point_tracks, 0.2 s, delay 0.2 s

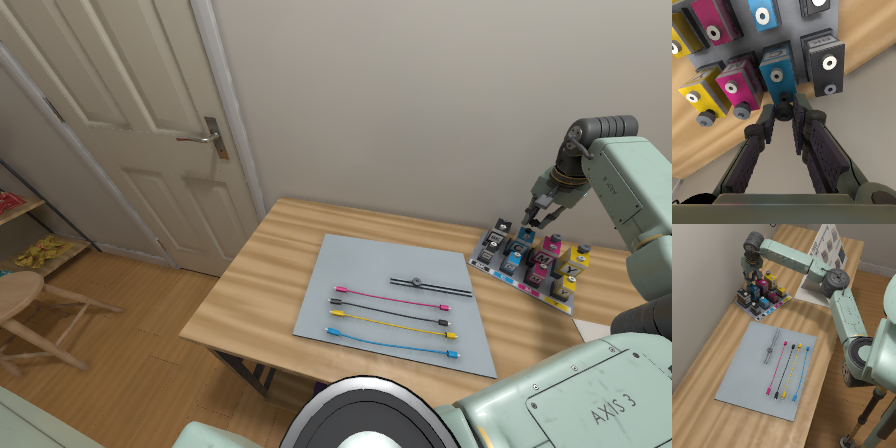R 538 -12 599, 23 61 76, -56 -56 61, 20. Base. Head 19 43. Camera 524, 0 -73 -68
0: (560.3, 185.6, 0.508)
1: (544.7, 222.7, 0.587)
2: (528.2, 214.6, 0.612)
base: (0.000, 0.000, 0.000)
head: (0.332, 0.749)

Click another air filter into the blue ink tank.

0: (558.8, 187.9, 0.512)
1: (541.5, 223.5, 0.593)
2: (529.0, 217.3, 0.612)
